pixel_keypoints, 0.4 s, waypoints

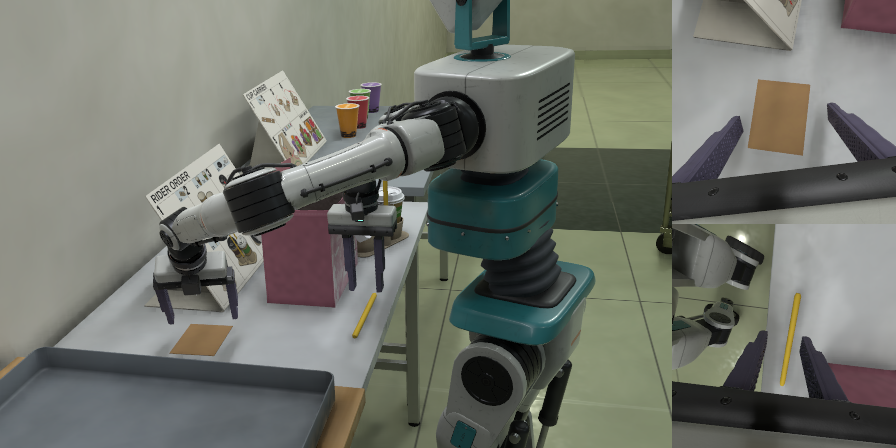R 61 122 1567, 7 92 39, -97 -4 26, 45. L -267 180 1545, 1 66 75, 100 -8 5, 116. Base. Camera 775, -5 -93 -36

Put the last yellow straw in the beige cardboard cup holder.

R517551500535631503505627503 L354591504396640504329647505 B500500500
